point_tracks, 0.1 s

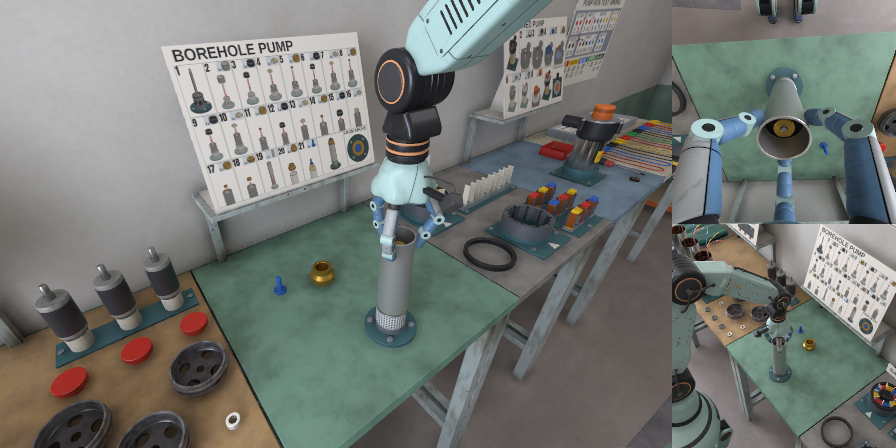R 104 29 543, 3 83 55, -100 5 -2, 52, tips 0 -34 146, 30 17 146, -29 18 146. Base. Camera 1336, -3 -84 -55
0: (403.4, 174.4, 0.477)
1: (418.6, 239.2, 0.543)
2: (375.8, 241.5, 0.542)
3: (0.000, -0.034, 0.146)
4: (0.030, 0.017, 0.146)
5: (-0.029, 0.018, 0.146)
base: (0.000, 0.000, 0.000)

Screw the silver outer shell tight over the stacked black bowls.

0: (403.3, 173.7, 0.476)
1: (414.6, 243.5, 0.532)
2: (380.6, 236.4, 0.552)
3: (0.000, -0.020, 0.142)
4: (0.012, 0.008, 0.140)
5: (-0.013, 0.006, 0.140)
